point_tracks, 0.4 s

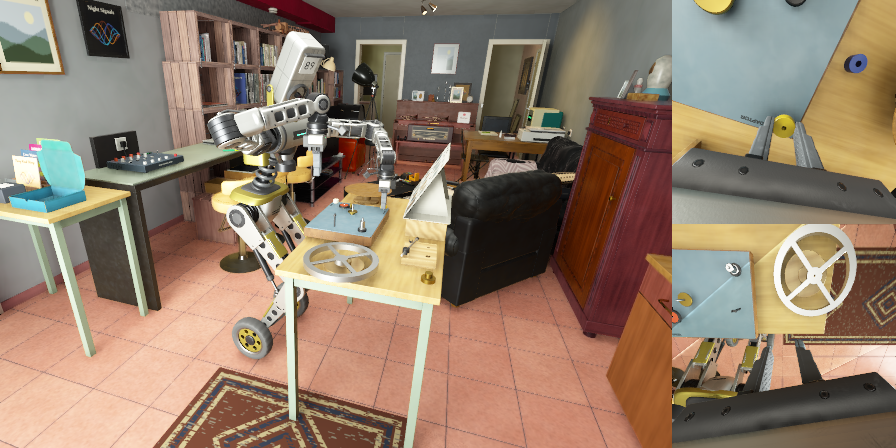R -60 -174 1190, -2 93 38, -7 37 -92, 31. L 209 -84 1598, -3 93 38, 19 -37 91, 28. Base. Camera 581, 2 -93 -37
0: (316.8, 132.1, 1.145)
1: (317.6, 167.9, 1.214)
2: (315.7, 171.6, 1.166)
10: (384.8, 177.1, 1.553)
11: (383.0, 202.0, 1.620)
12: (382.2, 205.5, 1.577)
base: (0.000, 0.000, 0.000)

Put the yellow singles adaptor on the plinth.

10: (384.7, 178.5, 1.555)
11: (382.9, 203.8, 1.618)
12: (382.2, 206.5, 1.584)
